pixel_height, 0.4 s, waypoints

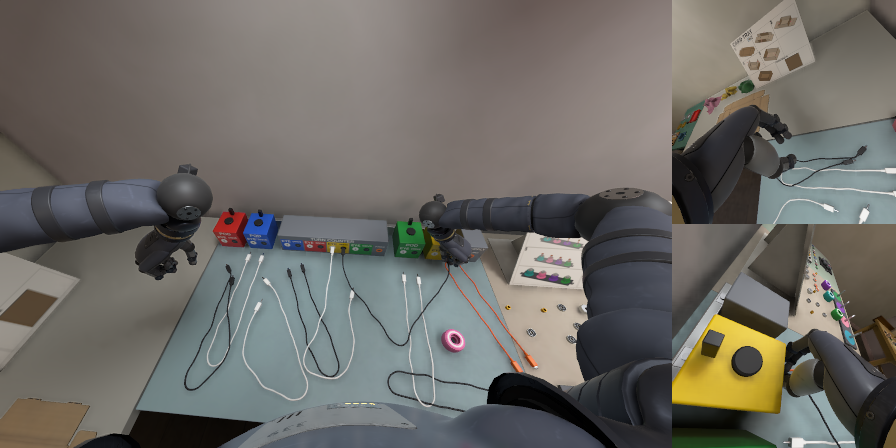R 367 634 386, 2 100 0, 95 -2 -32, 5, tips 13 37 124, 24 57 126, 6 58 125, -10 43 56, -22 42 51. L -343 436 255, -1 100 5, 96 0 29, 24, tips 15 -27 124, 23 -66 125, 6 -67 125, -10 -40 66, -21 -39 60. Base. Head -7 50. Camera 681, 0 76 65, 100 0 0

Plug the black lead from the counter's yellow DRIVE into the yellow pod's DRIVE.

R444252046502510501495t504516494i498490496m500491496r500500500l500500500 L181261244500500500501t500500500i500500500m500500500r499500500l500501500 B500500500
